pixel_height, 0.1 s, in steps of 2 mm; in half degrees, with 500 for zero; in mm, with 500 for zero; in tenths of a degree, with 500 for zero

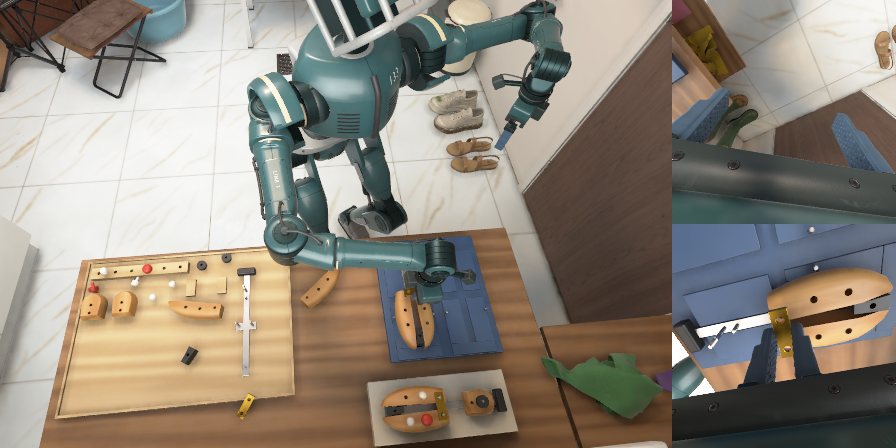R 210 904 294, -1 100 1, 9 1 -100, 17. L 469 775 687, -1 100 1, 59 0 81, 110. Base. Camera 1756, 1 89 46, 100 -2 0

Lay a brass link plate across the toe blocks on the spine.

R415289426500500500483 L509130490 B500500500
